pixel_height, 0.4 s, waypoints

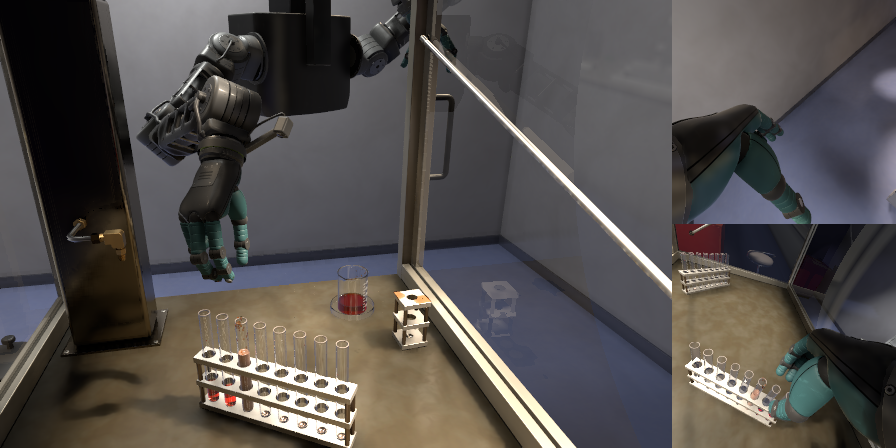R -140 278 568, 17 98 -5, -33 0 -95, 35, tips 15 22 125, 24 71 126, 6 71 125, -10 40 66. L 233 57 1261, -9 99 -8, -100 -9 4, 96, tips 15 12 123, 21 -106 124, 4 -106 125, -13 -107 122. Camera 501, 0 36 93, 100 0 0

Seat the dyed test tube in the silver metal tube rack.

R226238247501500500501t500500500i500501500m500500500r500500499 L426064445
